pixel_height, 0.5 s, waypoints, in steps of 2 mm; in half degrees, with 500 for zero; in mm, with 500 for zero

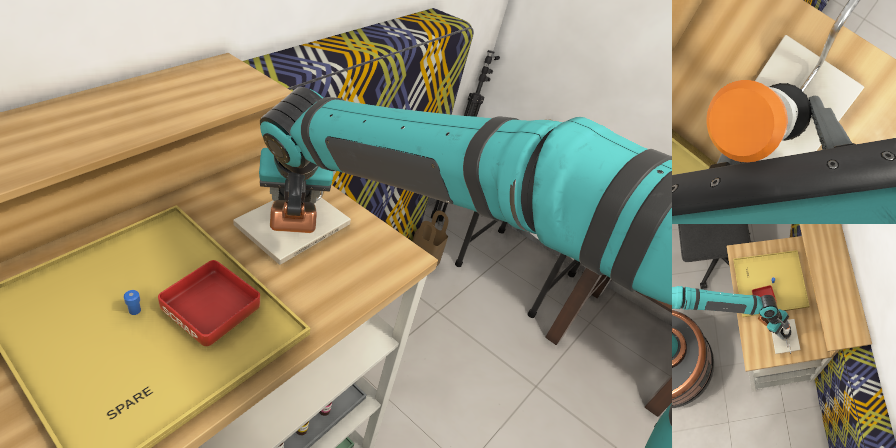R -16 561 719, -2 88 48, 100 1 2, 54. Camera 1438, 6 65 75, 100 -10 0

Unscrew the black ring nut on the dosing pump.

R294193438501456499517
